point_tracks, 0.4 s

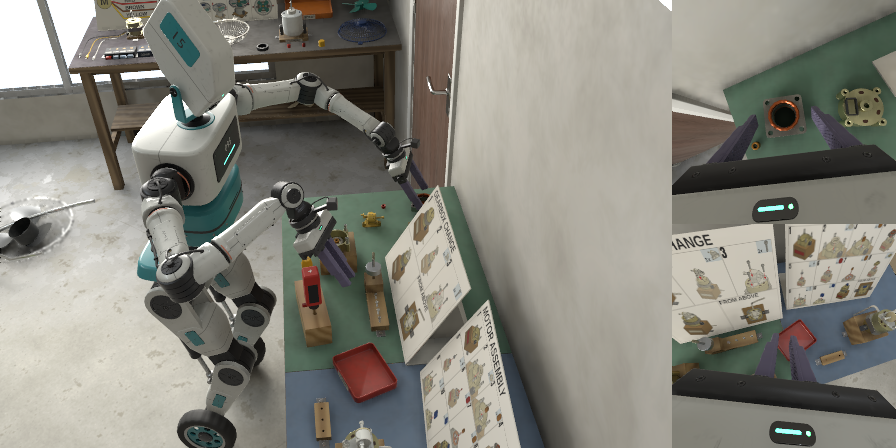R 26 129 1703, 53 75 39, -33 61 -72, 20. L 281 -92 2317, 52 72 45, -22 62 -75, 100. Base. Camera 1456, -4 -77 -63
0: (319.0, 239.4, 1.656)
1: (348.3, 271.0, 1.717)
2: (342.9, 282.0, 1.688)
10: (403.2, 167.1, 2.263)
11: (418.2, 205.9, 2.272)
12: (422.9, 184.2, 2.362)
base: (0.000, 0.000, 0.000)

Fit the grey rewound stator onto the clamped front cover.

0: (318.9, 239.4, 1.656)
1: (348.2, 271.1, 1.717)
2: (342.9, 282.0, 1.688)
10: (406.2, 172.9, 2.273)
11: (421.6, 211.4, 2.283)
12: (425.9, 189.3, 2.373)
